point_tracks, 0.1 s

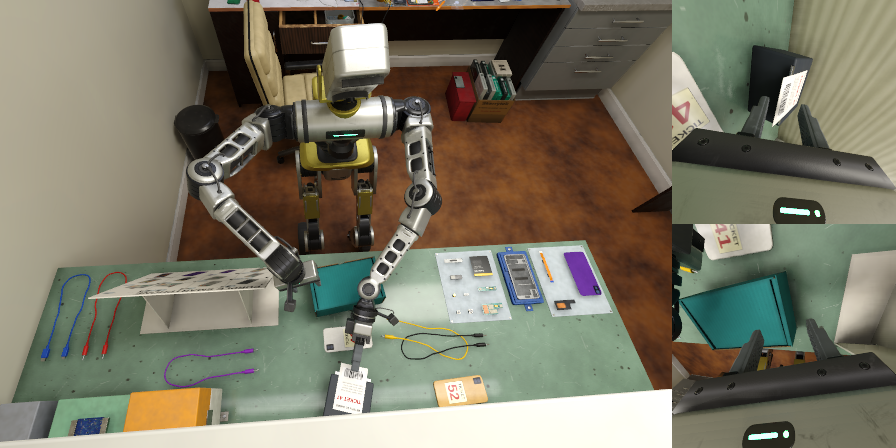R -85 175 933, 18 42 89, -96 27 7, 60. L 54 382 895, -19 98 -3, -6 -5 -100, 42. Base. Camera 1056, 3 -46 -89
0: (292.8, 272.3, 0.826)
1: (318.7, 280.6, 0.930)
2: (292.0, 287.9, 0.936)
10: (362.5, 318.6, 0.899)
11: (354.5, 366.3, 0.864)
12: (354.6, 357.8, 0.925)
base: (0.000, 0.000, 0.000)

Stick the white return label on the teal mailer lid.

0: (292.9, 272.2, 0.826)
1: (318.8, 280.5, 0.930)
2: (292.1, 287.8, 0.936)
10: (362.2, 320.7, 0.895)
11: (354.1, 368.7, 0.860)
12: (354.2, 360.0, 0.922)
